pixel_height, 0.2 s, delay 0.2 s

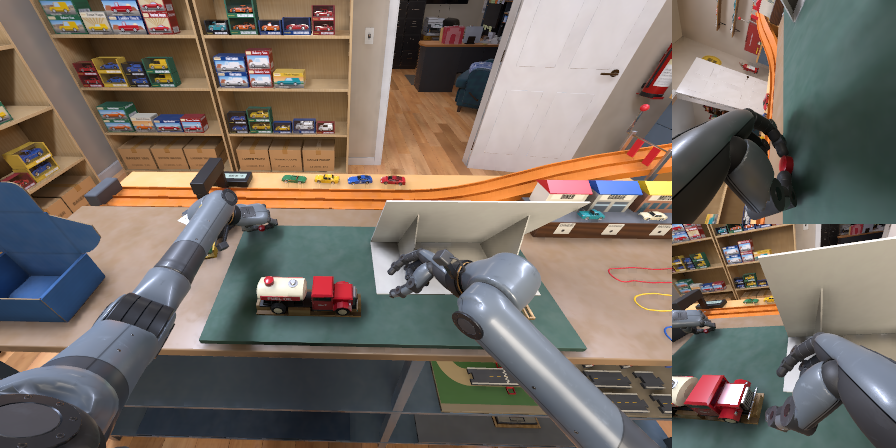R 128 473 370, -67 74 5, 21 11 97, 25, tips 17 18 124, 26 75 125, 6 44 75, -13 40 66. L -241 597 691, -5 85 52, -92 16 -35, 7, tips 16 -28 108, 25 -61 109, 6 -44 67, -13 -41 59. Base. Camera 617, 0 65 76, 100 0 0

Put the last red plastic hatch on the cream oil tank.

R395281144500500500499t500500500i501500500m500500500r500500500 L262221063500496500498t501500499i500503498m500499500r500500500 B500500500
